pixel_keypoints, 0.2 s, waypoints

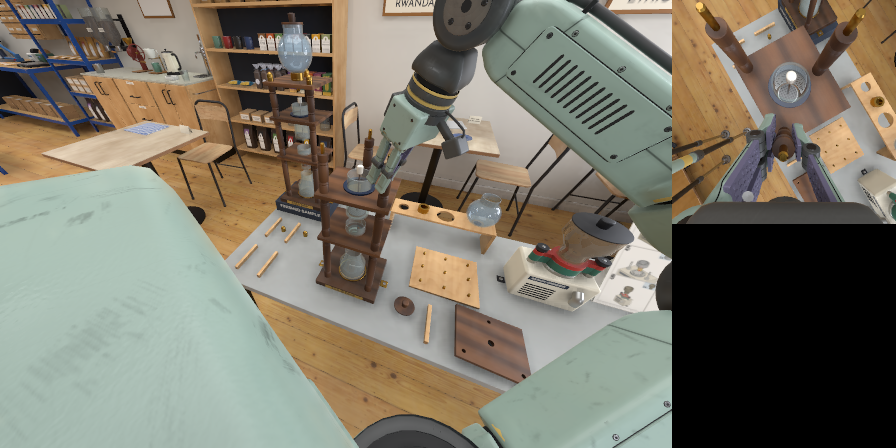R 92 -90 426, -21 52 83, 79 -41 46, 20. Base. Head 48 42. Camera 616, 0 -75 -67

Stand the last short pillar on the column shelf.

R578344502536436493557422509 B500500500 E499500
